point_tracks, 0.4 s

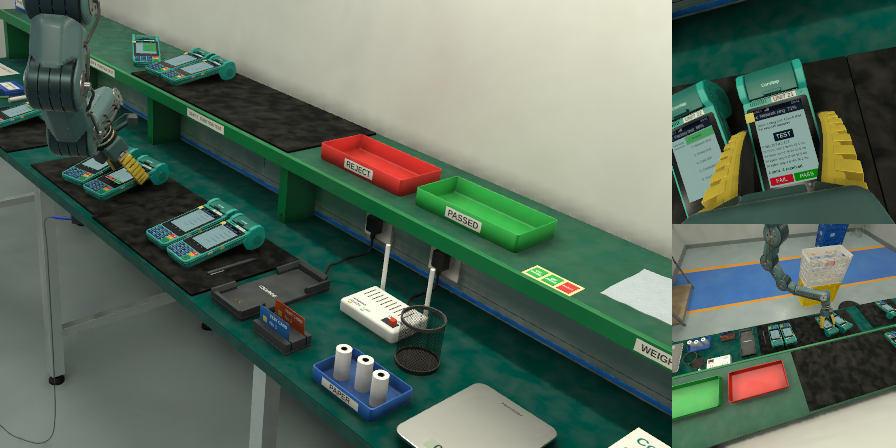R -518 -126 2027, 30 59 75, 75 34 -57, 78. Base. Camera 827, 9 -90 -42
0: (106.0, 141.6, 1.937)
1: (119.1, 167.3, 2.055)
2: (142.3, 179.1, 1.999)
base: (0.000, 0.000, 0.000)

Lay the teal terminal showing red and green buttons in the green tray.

0: (105.7, 131.5, 1.925)
1: (120.2, 158.7, 2.040)
2: (141.0, 169.0, 1.989)
